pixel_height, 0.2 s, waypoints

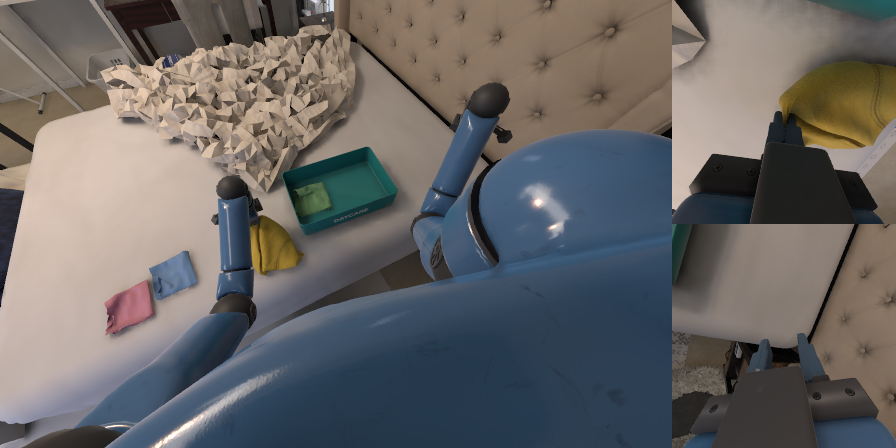R 396 503 581, 24 86 45, 40 -52 75, 38. L -295 710 399, -7 99 13, 45 15 -88, 6. Base. Camera 809, 0 88 47, 100 0 0

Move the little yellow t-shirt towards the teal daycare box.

R458138305500501501500 L255217069490500495499 B500500500
